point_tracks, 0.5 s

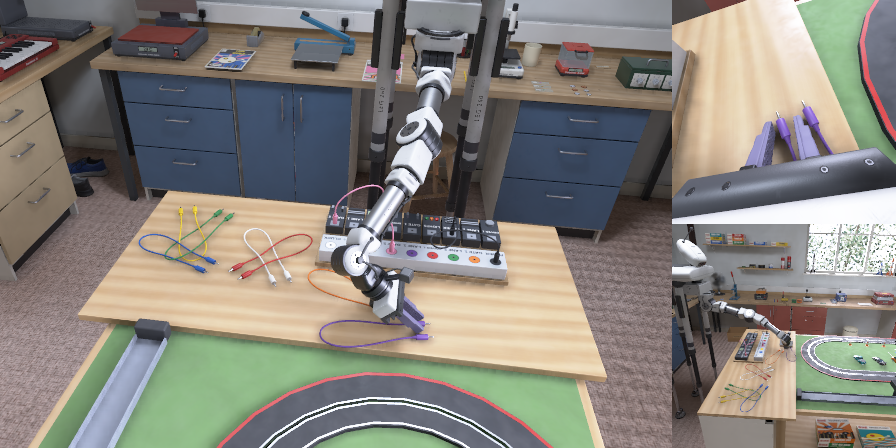R 184 221 1199, 69 64 33, -15 58 -80, 27. Base. Camera 890, 2 -81 -58
0: (381.1, 288.7, 1.159)
1: (416.7, 313.0, 1.218)
2: (416.0, 328.2, 1.180)
base: (0.000, 0.000, 0.000)

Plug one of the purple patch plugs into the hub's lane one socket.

0: (380.9, 289.6, 1.161)
1: (416.1, 318.1, 1.209)
2: (415.8, 324.7, 1.192)
